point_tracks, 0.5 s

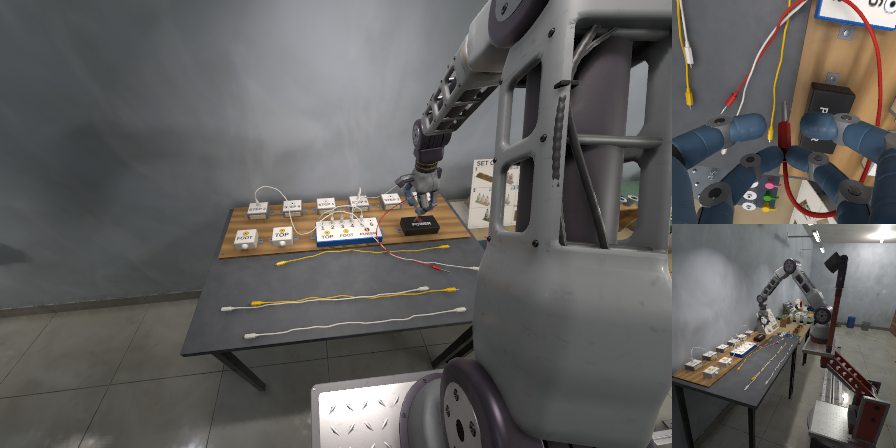R 277 -54 745, 14 71 69, -27 -64 72, 22, tips 18 -19 131, 18 19 130, -18 9 145, -18 -8 145. Base. Head -6 45. Camera 692, 0 -71 -70
0: (423.2, 175.9, 0.662)
1: (421.9, 210.6, 0.730)
2: (415.0, 203.1, 0.760)
3: (0.018, -0.019, 0.131)
4: (0.018, 0.019, 0.130)
5: (-0.018, 0.009, 0.145)
6: (-0.018, -0.008, 0.145)
base: (0.000, 0.000, 0.000)
head: (-0.100, 0.780)

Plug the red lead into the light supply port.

0: (445.1, 174.1, 0.689)
1: (448.8, 203.9, 0.761)
2: (441.7, 196.4, 0.790)
4: (0.018, 0.020, 0.131)
5: (-0.018, -0.010, 0.134)
6: (-0.018, 0.011, 0.134)
head: (-0.101, 0.780)
